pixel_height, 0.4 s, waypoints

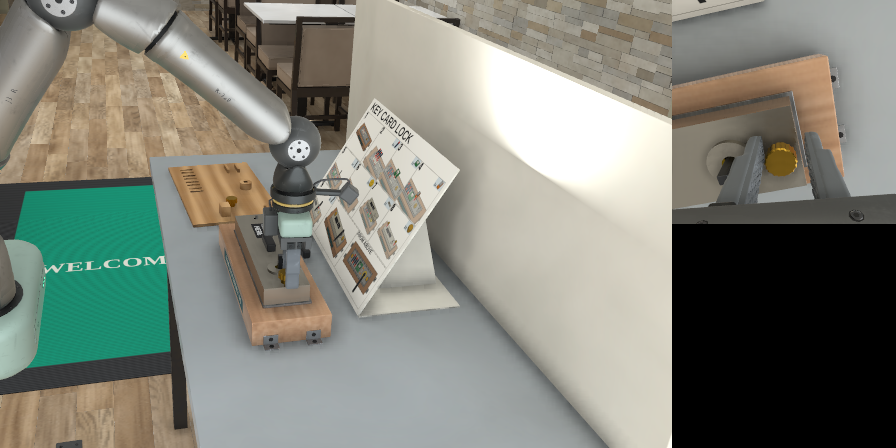R -37 561 991, 1 100 0, 17 0 -99, 32. Base. Camera 656, 3 43 90, 100 -6 0

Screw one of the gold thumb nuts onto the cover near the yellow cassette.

R285273093499394502501 B500500500
